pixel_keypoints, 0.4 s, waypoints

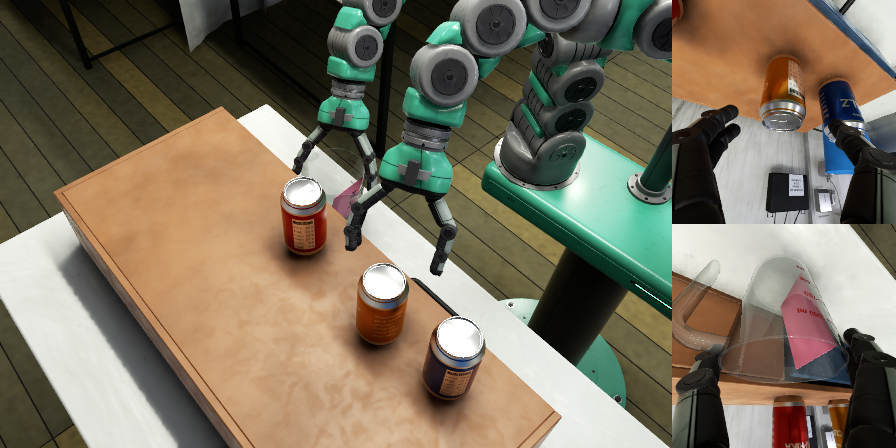R -2 -91 1153, -15 93 34, 96 21 -17, 126, tips 0 -74 145, 12 73 147, -12 73 147. L 80 36 829, -21 93 31, 93 29 -23, 100, tips 0 59 146, 12 -58 147, -12 -58 147. Camera 973, 0 -62 -78

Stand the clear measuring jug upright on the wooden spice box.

R507332500465415499531437501t500505500i500482499m500495499 L580412500602560499514518501t500500500i500500500m500500500
